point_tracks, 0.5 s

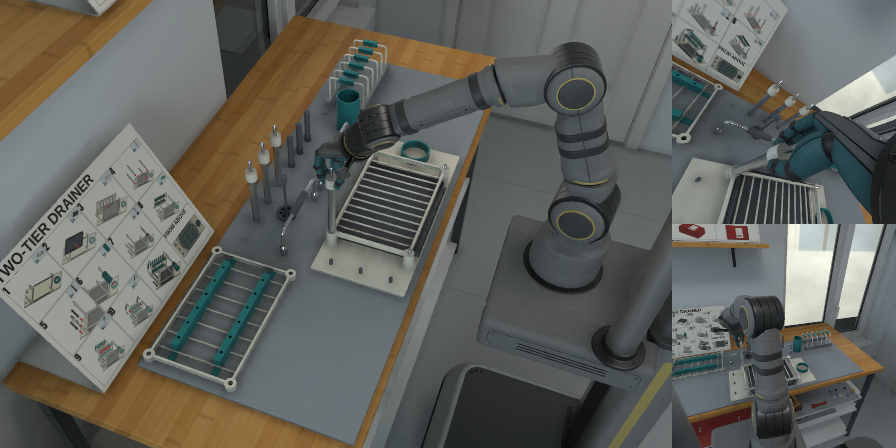R -9 -83 1349, 1 68 73, -69 -52 50, 17, tips 12 25 104, 20 54 105, 5 55 105. Base. Camera 1141, 0 -67 -74
0: (329.6, 131.9, 1.261)
1: (337.1, 184.7, 1.340)
2: (324.1, 175.4, 1.358)
3: (0.012, 0.025, 0.104)
4: (0.020, 0.054, 0.105)
5: (0.005, 0.055, 0.105)
base: (0.000, 0.000, 0.000)

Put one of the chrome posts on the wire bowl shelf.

0: (330.2, 132.2, 1.261)
1: (328.2, 183.3, 1.343)
2: (332.5, 176.1, 1.357)
3: (0.014, 0.037, 0.100)
4: (0.019, 0.047, 0.103)
5: (0.005, 0.047, 0.103)
